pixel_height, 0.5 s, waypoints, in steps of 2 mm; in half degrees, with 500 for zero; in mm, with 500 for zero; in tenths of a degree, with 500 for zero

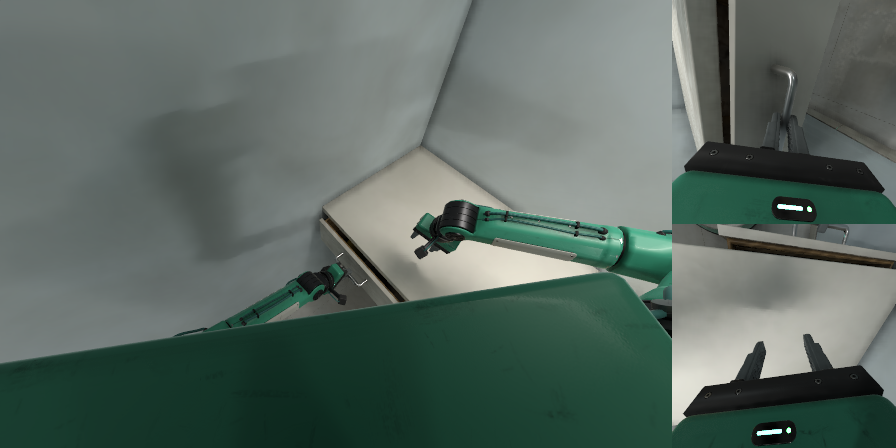R 265 667 351, -4 97 26, -79 -19 58, 56. L 41 893 336, 59 67 45, -52 75 -42, 12. Base. Camera 1609, 0 85 53, 100 0 0

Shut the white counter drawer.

R423241471 L353267359501500499494 B500500500
